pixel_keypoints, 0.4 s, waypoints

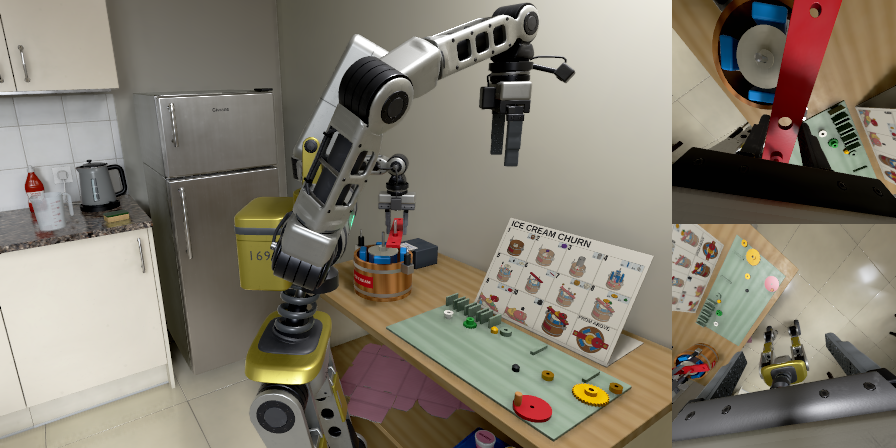R 295 -125 826, 2 95 30, -13 30 -95, 110. L 192 19 1486, 3 95 30, 98 4 -20, 40. Base. Camera 712, -2 -95 -30

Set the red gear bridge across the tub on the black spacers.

R671287500 L553446525560498532545500517 B500500500
